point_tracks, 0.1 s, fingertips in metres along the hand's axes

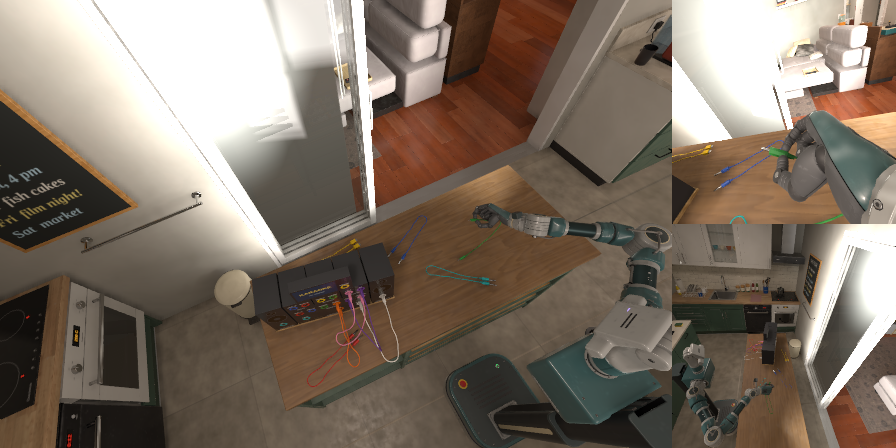R 559 -14 1242, -67 40 62, -9 -88 47, 1, tips 18 34 106, 19 56 108, 6 45 62, -10 43 56, -22 42 51. Base. Camera 2213, -14 -52 -84
0: (502.7, 206.6, 1.168)
1: (473.6, 221.8, 1.237)
2: (472.0, 217.3, 1.247)
3 thumb: (0.018, 0.034, 0.106)
4 index: (0.019, 0.056, 0.108)
5 middle: (0.006, 0.045, 0.062)
6 ring: (-0.010, 0.043, 0.056)
7 little: (-0.022, 0.042, 0.051)
base: (0.000, 0.000, 0.000)

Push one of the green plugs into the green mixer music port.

0: (509.8, 200.2, 1.119)
1: (477.5, 214.5, 1.185)
2: (476.2, 210.0, 1.194)
3 thumb: (0.018, 0.041, 0.103)
4 index: (0.020, 0.049, 0.104)
5 middle: (0.006, 0.046, 0.063)
6 ring: (-0.010, 0.042, 0.056)
7 little: (-0.021, 0.042, 0.051)
